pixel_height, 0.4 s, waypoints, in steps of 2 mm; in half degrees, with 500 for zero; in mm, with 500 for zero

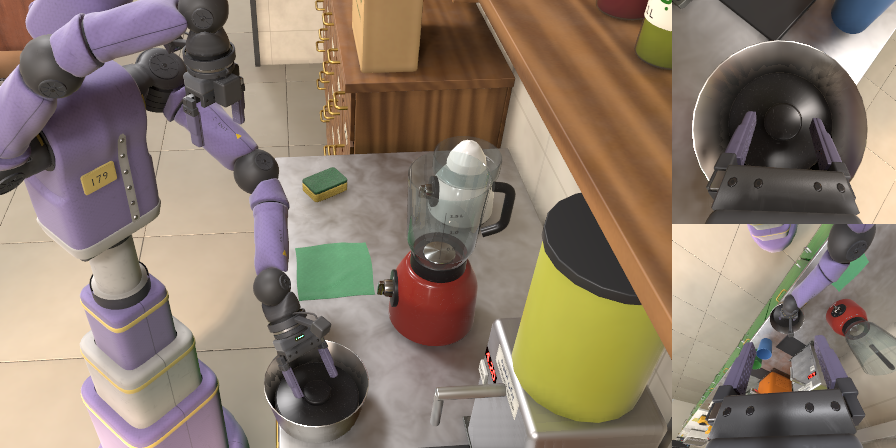R -168 561 850, 0 100 0, 65 0 76, 68. L -34 997 723, 41 73 -55, -80 -1 -60, 62. Camera 1921, 0 66 75, 100 0 0

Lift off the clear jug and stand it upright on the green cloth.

R218125680 L327297528500471507470
